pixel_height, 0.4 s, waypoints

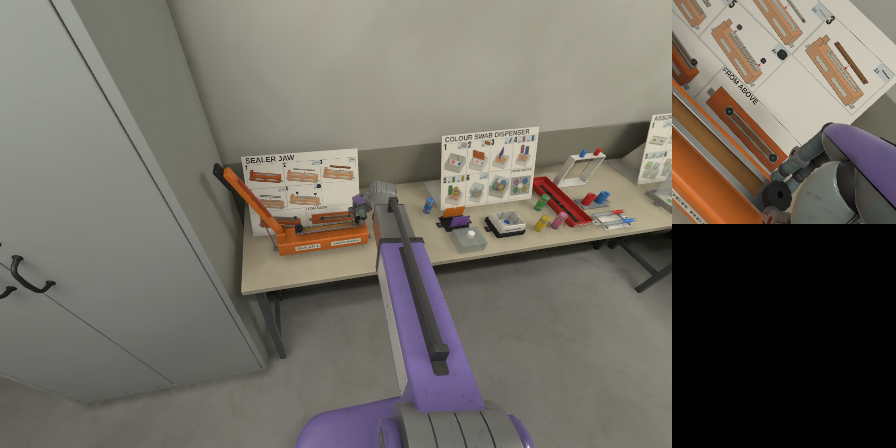R 83 758 731, 0 100 -2, -31 1 95, 20, tips 15 29 122, 24 65 123, 6 65 123, -8 28 64, -17 31 56. Base. Head -10 47. Camera 867, 0 73 68, 100 0 0

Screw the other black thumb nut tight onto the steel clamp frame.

R358217110500606499485t502519493i498489498m500489496r500500499l501499501 B500500500
